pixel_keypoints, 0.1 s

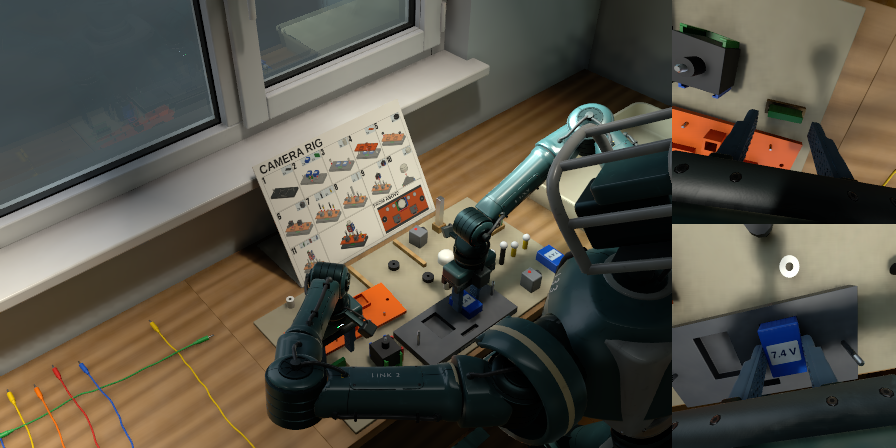R 278 163 1534, 5 76 65, 79 -43 44, 40. L 0 256 1418, 5 75 66, -79 44 -43, 58. Base. Camera 1188, -5 -75 -65

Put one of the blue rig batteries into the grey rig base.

R632554503619623504636606501 L495631500 B500500500
